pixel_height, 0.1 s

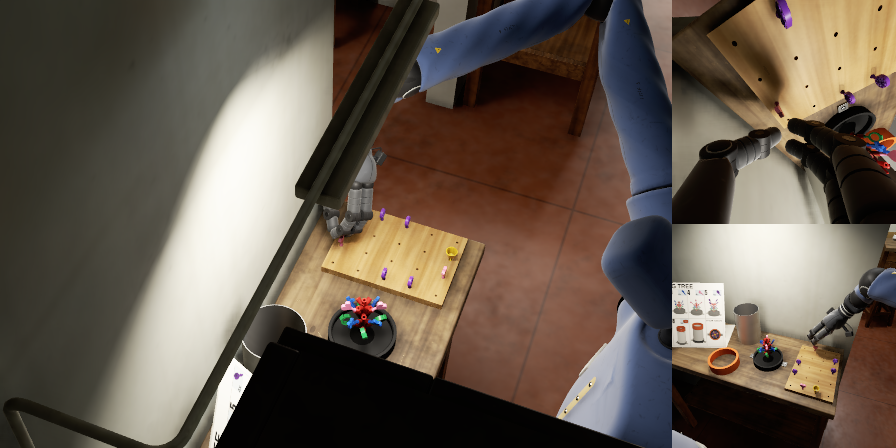R 29 1588 1289, -20 86 -47, 61 -26 -74, 6, tips 0 -15 176, 15 14 178, -15 13 178. Camera 1655, 1 78 63, 100 -2 0

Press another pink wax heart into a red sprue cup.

R338225062501501500501t500501500i500500500m500500500
